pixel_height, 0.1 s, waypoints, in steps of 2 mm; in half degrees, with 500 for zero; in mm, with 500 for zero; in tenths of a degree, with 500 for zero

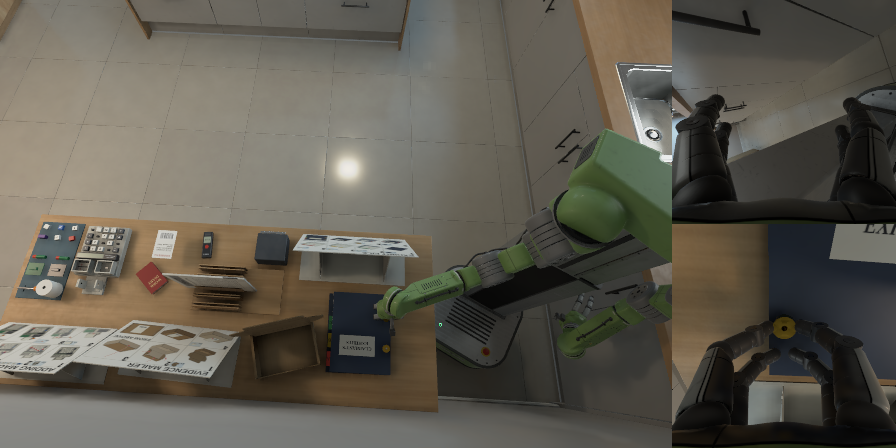R 188 1374 180, 0 100 0, -100 0 -2, 21, tips 18 -18 147, 18 19 147, -18 13 146, -18 -12 146. L 976 1501 221, 53 57 62, -32 82 -48, 126, tips 19 74 147, 18 -74 146, -18 -74 147, -18 74 147. Base. Camera 2199, 0 93 36, 100 0 0

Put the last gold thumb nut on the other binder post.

R387313412499562499484t500505498i500494499m500499500r500501500 L573306349t500500500i500500500m500500500r500500499 B500500500
